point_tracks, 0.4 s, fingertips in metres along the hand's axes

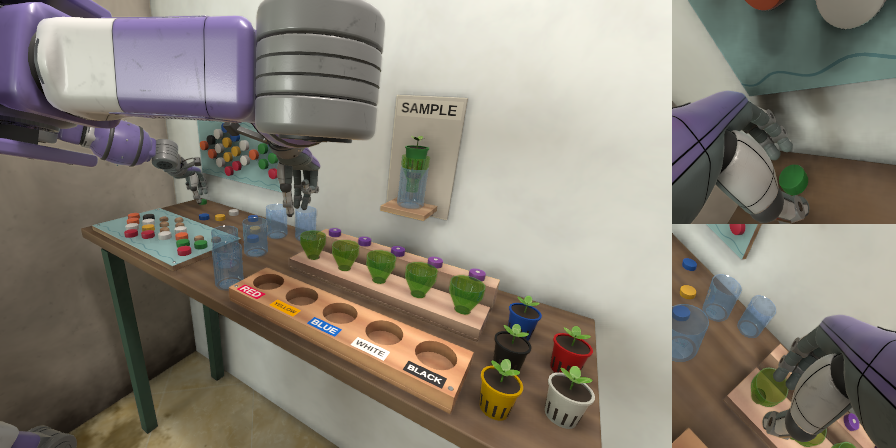R -82 -37 697, -3 93 36, 32 -33 89, 32, tips 15 23 124, 23 71 126, 6 70 125, -10 40 66. L -466 -99 1187, 11 82 56, 11 55 -83, 49, tips 15 -15 125, 24 -78 125, 6 -78 125, -10 -40 66. Base. Camera 1189, 4 -93 -36
0: (294.1, 144.8, 0.654)
1: (289.0, 208.7, 0.674)
2: (299.9, 201.4, 0.720)
3 thumb: (0.015, 0.023, 0.124)
4 index: (0.023, 0.071, 0.126)
5 middle: (0.006, 0.070, 0.125)
6 ring: (-0.010, 0.040, 0.066)
10: (187.5, 162.2, 1.120)
11: (197.5, 199.1, 1.158)
12: (201.9, 189.6, 1.215)
13 thumb: (0.015, -0.015, 0.125)
14 index: (0.024, -0.078, 0.125)
15 middle: (0.006, -0.078, 0.125)
16 ring: (-0.010, -0.040, 0.066)
base: (0.000, 0.000, 0.000)

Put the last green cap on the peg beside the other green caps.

0: (294.0, 145.0, 0.654)
1: (288.9, 208.9, 0.674)
2: (299.8, 201.5, 0.720)
3 thumb: (0.016, 0.023, 0.125)
10: (189.0, 163.0, 1.126)
11: (197.2, 200.2, 1.160)
12: (201.8, 191.2, 1.219)
13 thumb: (0.016, -0.014, 0.125)
15 middle: (0.006, -0.079, 0.125)
